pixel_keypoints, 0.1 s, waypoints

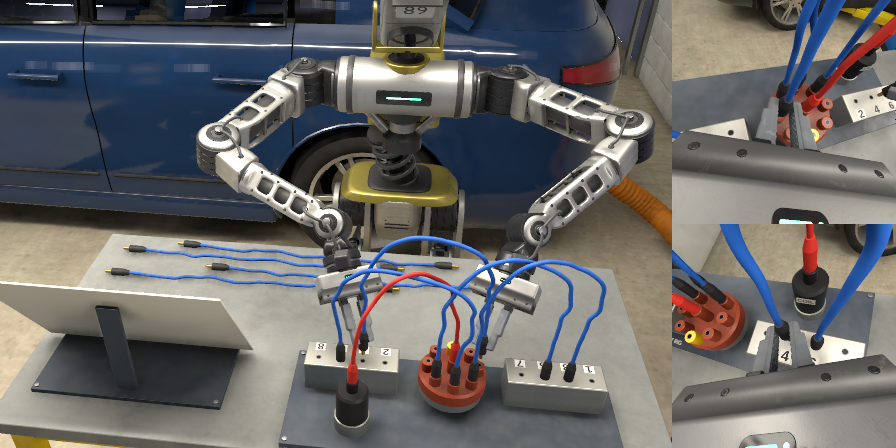R 46 200 1189, 25 95 -20, -95 20 -24, 15. L 255 200 1151, -40 91 -13, -85 -31 43, 15. Base. Camera 970, 0 -82 -57

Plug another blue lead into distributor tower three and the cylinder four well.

R508572496530668496519672499 L671579499640672497651678503 B500500500
